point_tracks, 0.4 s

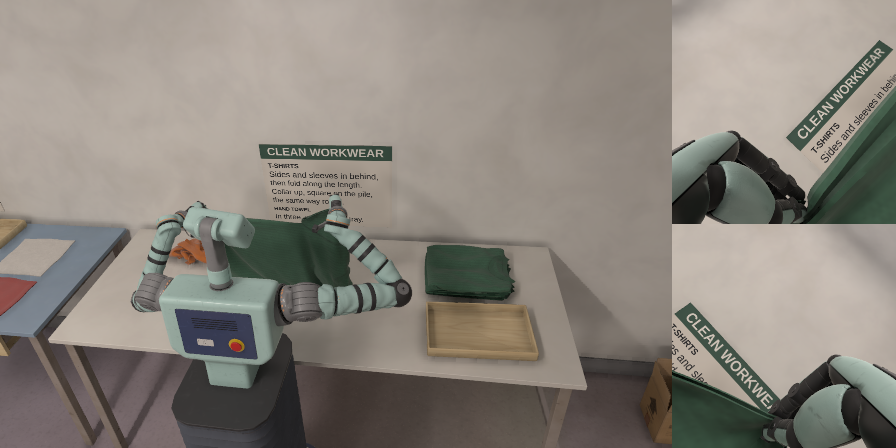R -2 -60 1877, 6 17 98, -4 -98 17, 0, tips 13 34 105, 18 40 105, 3 37 105. L -495 -36 2018, 33 25 91, -27 95 -16, 0, tips 12 -30 105, 18 -42 106, 3 -40 107. Base. Camera 1449, -6 -83 -55
0: (332.3, 198.9, 1.759)
1: (334.5, 208.8, 1.875)
2: (334.3, 203.4, 1.878)
3: (0.013, 0.034, 0.105)
4: (0.018, 0.040, 0.105)
5: (0.003, 0.037, 0.105)
10: (188.3, 204.9, 1.909)
11: (205.7, 216.1, 2.017)
12: (207.3, 211.2, 2.020)
13: (0.012, -0.030, 0.105)
14: (0.018, -0.042, 0.106)
15: (0.003, -0.040, 0.107)
base: (0.000, 0.000, 0.000)

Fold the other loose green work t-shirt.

0: (332.7, 190.0, 1.764)
1: (335.0, 199.1, 1.881)
2: (334.8, 193.6, 1.884)
3: (0.019, 0.074, 0.077)
4: (0.013, 0.012, 0.086)
5: (0.005, 0.024, 0.095)
10: (187.7, 192.1, 1.908)
11: (205.9, 201.5, 2.018)
12: (207.2, 196.5, 2.020)
13: (0.019, -0.072, 0.079)
14: (0.015, -0.016, 0.088)
15: (0.005, -0.024, 0.095)
